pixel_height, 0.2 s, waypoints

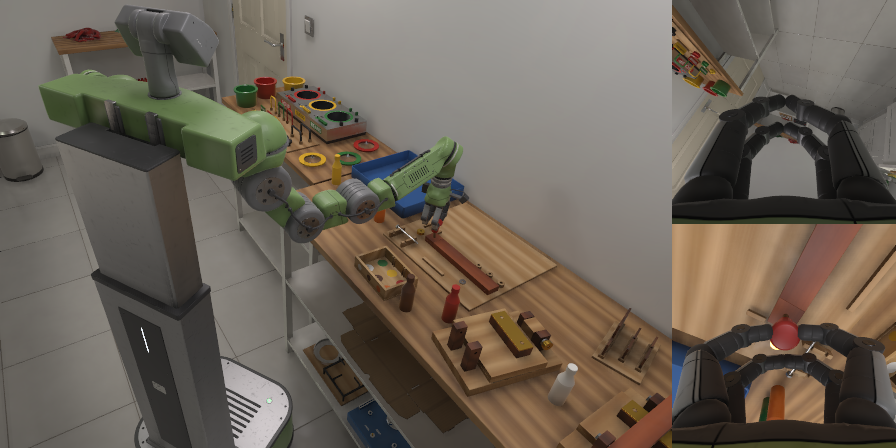R 344 881 1219, 1 100 2, -49 3 -87, 21, tips 19 -17 129, 18 20 129, -18 5 129, -18 -5 129. L -683 699 1518, -3 71 71, -85 35 -39, 0, tips 18 8 146, 18 -6 146, -18 -7 146, -18 8 146. Base. Camera 961, 2 59 80, 100 -4 0

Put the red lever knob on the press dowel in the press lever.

R432222079500500501487t499504498i500493498m500494497r500507497 L127117263500500500500t500496498i500505498m500504498r500496498 B500500500
